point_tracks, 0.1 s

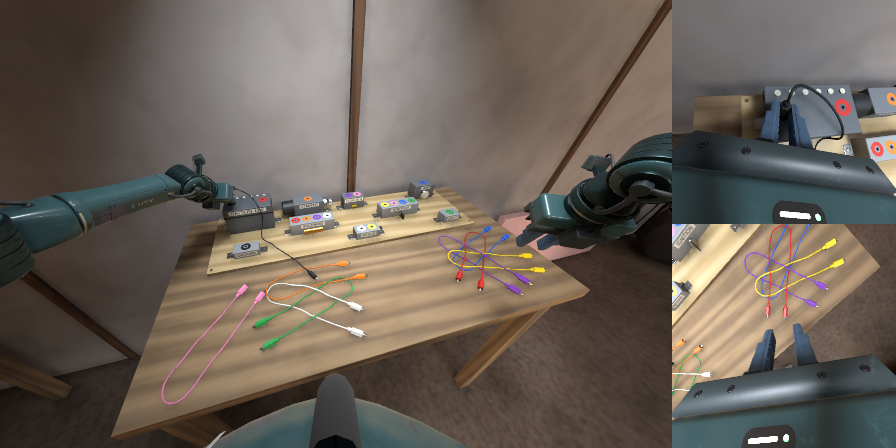R 383 34 435, 11 46 88, 97 16 -20, 26. L -345 -77 719, 0 9 100, 100 0 0, 13. Base. Head 0 38. Camera 510, 0 -79 -62
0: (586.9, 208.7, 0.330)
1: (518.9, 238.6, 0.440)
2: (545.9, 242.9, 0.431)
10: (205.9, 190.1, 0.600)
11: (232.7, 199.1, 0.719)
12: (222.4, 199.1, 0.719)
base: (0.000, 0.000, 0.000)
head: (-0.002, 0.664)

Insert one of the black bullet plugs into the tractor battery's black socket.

0: (587.0, 208.9, 0.330)
1: (519.0, 238.8, 0.440)
2: (546.0, 243.0, 0.431)
10: (205.9, 190.1, 0.600)
11: (234.3, 199.1, 0.719)
12: (220.8, 199.1, 0.719)
